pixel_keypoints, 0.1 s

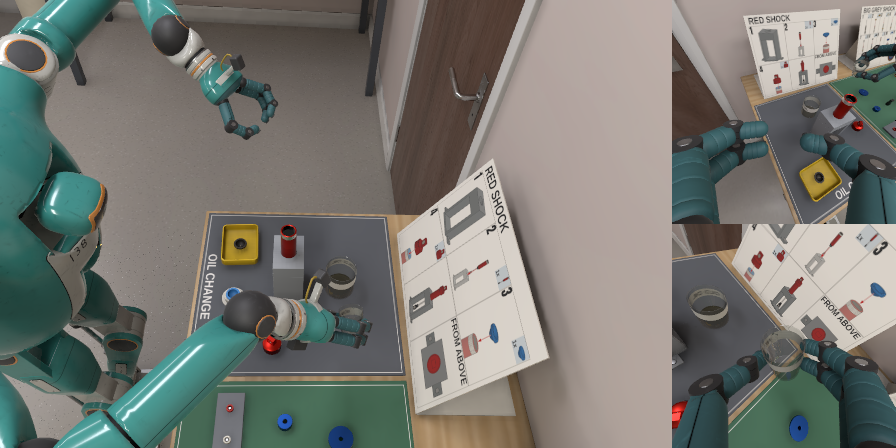R 22 170 891, 59 19 78, 74 26 -62, 33, tips 0 -25 145, 12 25 146, -12 25 146. L -140 -194 1029, 70 66 28, -42 69 -59, 30, tips 0 24 129, 12 -23 130, -12 -23 131. Base. Camera 972, 7 -62 -78

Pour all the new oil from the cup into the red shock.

R477646544515636531530655542t500510498i500490497m500492498 L383286500421365498436341502t500500500i500500500m500500500 B500500500
